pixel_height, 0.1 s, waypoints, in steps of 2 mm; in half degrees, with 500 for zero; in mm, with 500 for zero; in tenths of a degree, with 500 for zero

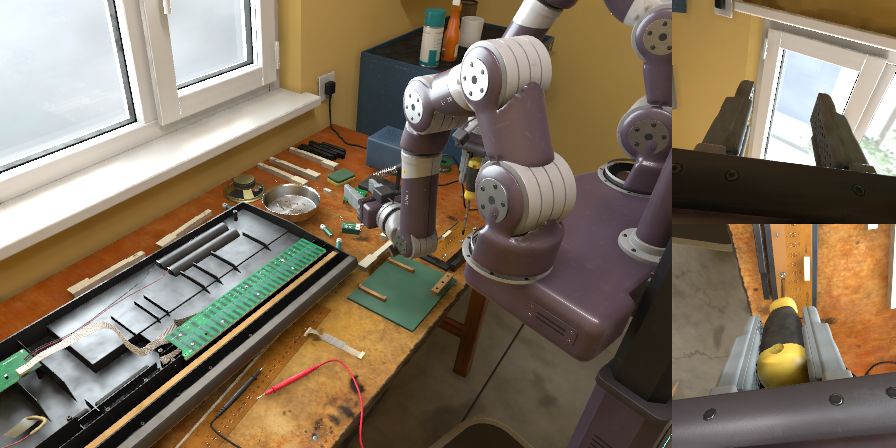R 327 599 1057, 0 100 0, -83 0 55, 33. L 77 620 1031, -44 6 90, -90 0 -44, 50. Base. Camera 1553, 2 57 82, 100 -4 0

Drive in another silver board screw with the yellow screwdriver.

R472178477500464500468 L360189466500502500500 B500500500
